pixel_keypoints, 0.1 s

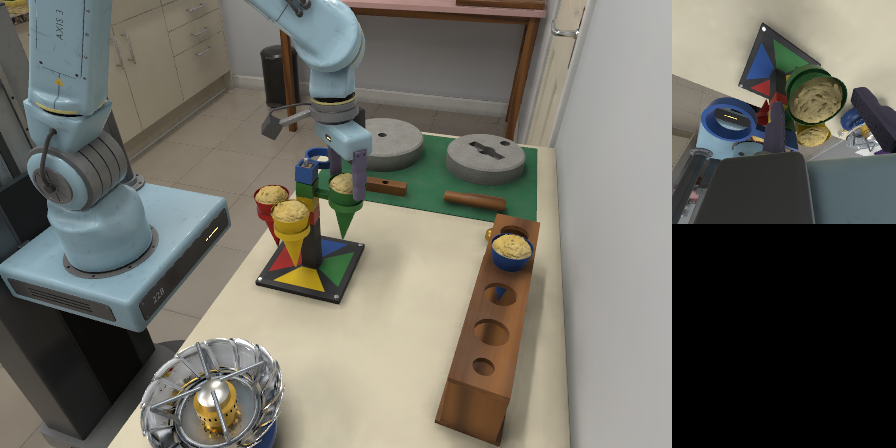R 2 -81 729, 5 83 56, 43 49 -76, 67. Base. Camera 568, -3 -79 -61

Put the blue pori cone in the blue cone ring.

R496298493489398494513431493
